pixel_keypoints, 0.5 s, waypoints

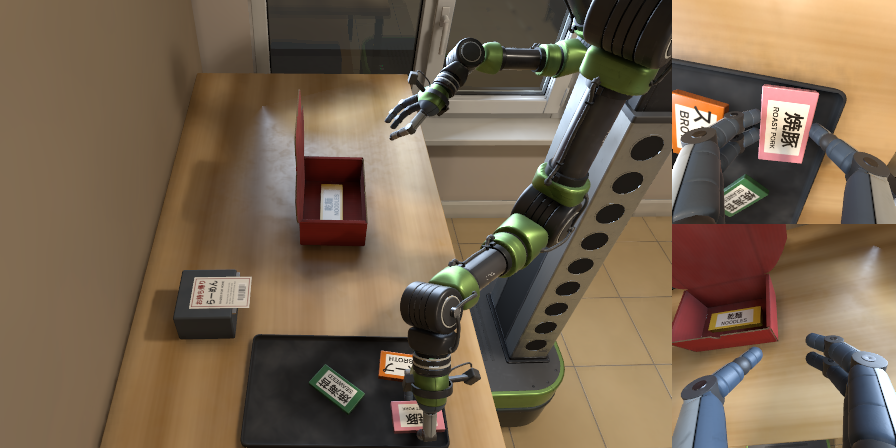R 145 -239 1326, -74 51 44, 1 -65 76, 47, tips 0 -33 145, 12 32 146, -12 32 147. L 146 335 944, -4 69 72, 8 72 -69, 50, tips 0 35 145, 12 -32 146, -12 -33 146. Base. Camera 928, 3 -70 -72

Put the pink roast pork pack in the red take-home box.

R596311500558367498556344502t500500500i500500500m500500500 L596715470587790478581743468t500493499i500506499m500505499 B500500500
